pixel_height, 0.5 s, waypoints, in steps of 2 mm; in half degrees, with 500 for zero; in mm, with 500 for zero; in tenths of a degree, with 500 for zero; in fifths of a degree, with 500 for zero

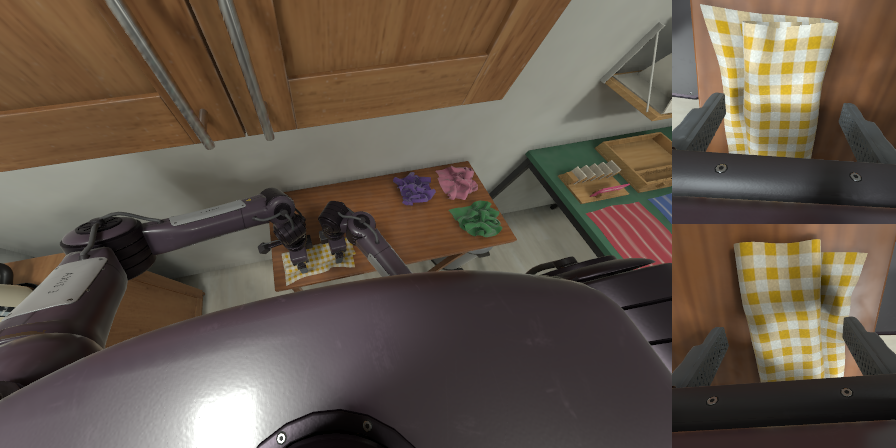R -5 720 281, 0 100 0, 26 0 -97, 100. L -116 722 247, 0 100 0, -26 0 97, 100. Base. Head -12 63. Camera 1529, 0 89 45, 100 0 0

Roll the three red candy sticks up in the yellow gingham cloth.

R333245401500500500500 L301255401500500500500 B500499500 E500500
